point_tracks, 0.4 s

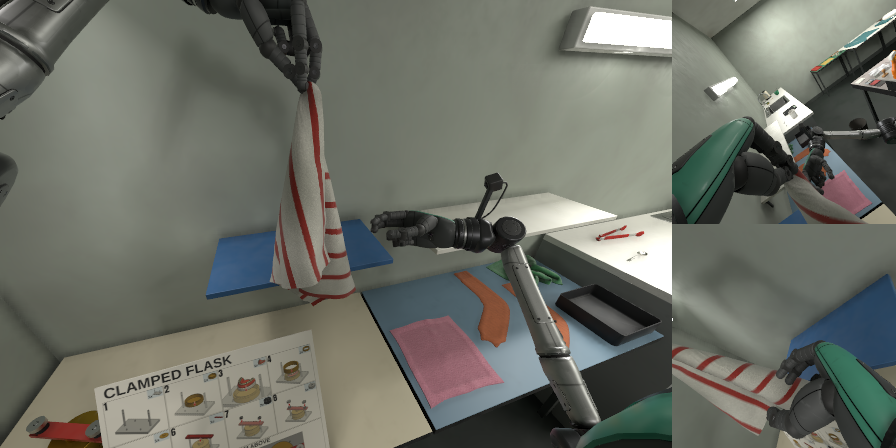R 94 10 464, -91 17 -39, -42 -29 86, 37, tips 15 21 124, 23 73 125, 6 73 125, -10 40 66, -21 39 60. L -43 -192 320, 39 82 41, -91 40 6, 0, tips 13 -43 124, 22 -43 123, 7 -51 127, -10 -43 56, -22 -42 51. Base. Head -17 28. Camera 1537, 0 -88 -48
0: (430.5, 218.2, 0.510)
1: (392.9, 233.0, 0.439)
2: (375.3, 223.9, 0.488)
3: (0.015, 0.021, 0.124)
4: (0.023, 0.073, 0.125)
5: (0.006, 0.073, 0.125)
6: (-0.010, 0.040, 0.066)
7: (-0.021, 0.039, 0.060)
10: (255.4, -35.3, 0.271)
11: (296.0, 82.2, 0.320)
12: (309.6, 75.6, 0.319)
13: (0.013, -0.043, 0.124)
14: (0.022, -0.043, 0.123)
15: (0.007, -0.051, 0.127)
16: (-0.010, -0.043, 0.056)
17: (-0.022, -0.042, 0.051)
base: (0.000, 0.000, 0.000)
head: (-0.292, 0.497)

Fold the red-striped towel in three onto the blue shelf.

0: (414.0, 262.7, 0.511)
1: (386.2, 253.9, 0.420)
2: (363.5, 252.7, 0.467)
3: (0.015, 0.020, 0.124)
10: (255.2, -35.7, 0.270)
11: (295.9, 82.0, 0.320)
12: (309.5, 75.4, 0.319)
13: (0.020, -0.080, 0.101)
14: (0.017, -0.029, 0.115)
15: (0.003, -0.028, 0.112)
17: (-0.021, -0.041, 0.051)
